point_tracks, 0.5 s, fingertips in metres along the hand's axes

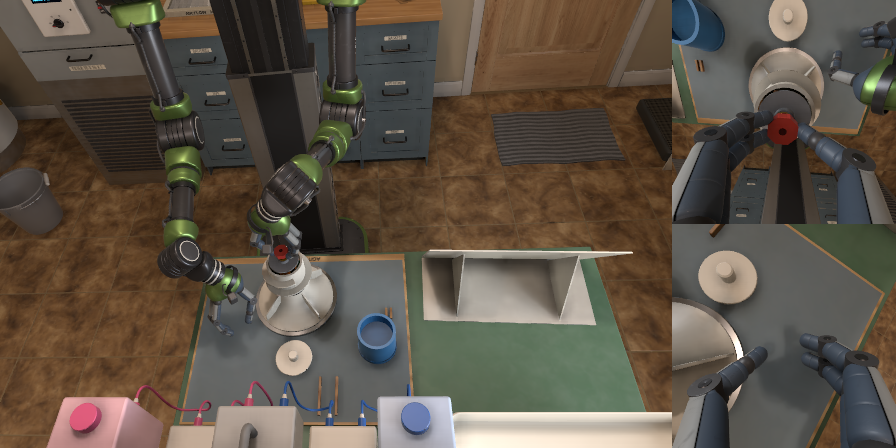R -242 245 1215, 20 88 43, -82 39 -42, 36, tips 0 -27 145, 12 26 147, -12 26 147. L -129 62 1142, 12 60 79, -99 3 13, 24, tips 0 21 144, 12 -20 145, -12 -21 146. Base. Camera 1983, -9 -60 -80
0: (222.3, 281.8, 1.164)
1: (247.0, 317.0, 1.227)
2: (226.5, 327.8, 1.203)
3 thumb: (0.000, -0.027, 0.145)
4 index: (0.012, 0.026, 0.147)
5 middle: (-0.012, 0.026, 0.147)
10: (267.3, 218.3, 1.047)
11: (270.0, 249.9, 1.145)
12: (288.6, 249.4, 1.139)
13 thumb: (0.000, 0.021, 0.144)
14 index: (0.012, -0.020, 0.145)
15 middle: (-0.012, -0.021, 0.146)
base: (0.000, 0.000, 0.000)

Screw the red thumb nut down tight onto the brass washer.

0: (222.3, 281.8, 1.164)
1: (247.1, 317.0, 1.227)
2: (226.4, 327.8, 1.203)
3 thumb: (0.000, -0.027, 0.146)
10: (268.2, 219.7, 1.048)
11: (268.8, 253.7, 1.142)
12: (290.4, 247.5, 1.145)
13 thumb: (0.000, 0.025, 0.145)
14 index: (0.012, -0.024, 0.146)
15 middle: (-0.012, -0.025, 0.146)
